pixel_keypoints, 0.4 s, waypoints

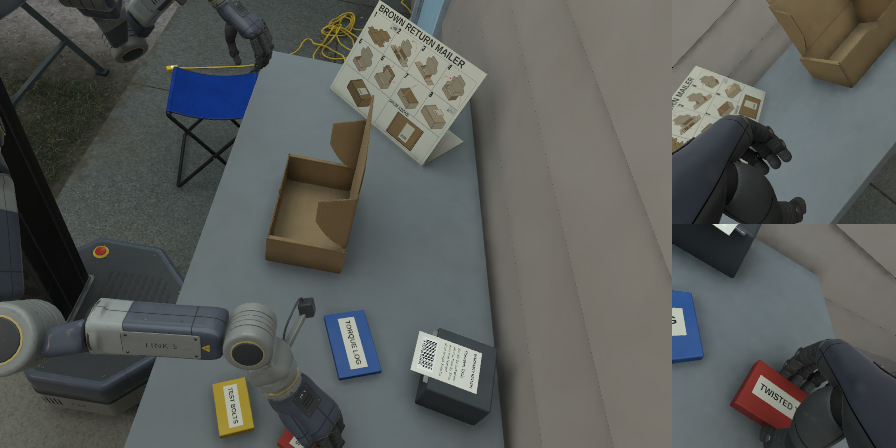R -42 324 803, -15 62 77, 84 49 -23, 50, tips 16 16 124, 21 81 126, 4 81 125, -13 81 122, -27 79 109. L -209 -383 1171, -2 67 74, -90 -34 28, 40, tips 15 -19 124, 21 -74 126, 4 -75 125, -12 -75 122, -28 -77 109. Base. Camera 1663, 15 -61 -77

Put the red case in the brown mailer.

R484753491460777490488807494t500517497i500489499m500495499r500497499l500498500 L406184500t500500501i500500500m500500500r500500500l500500500 B500500500
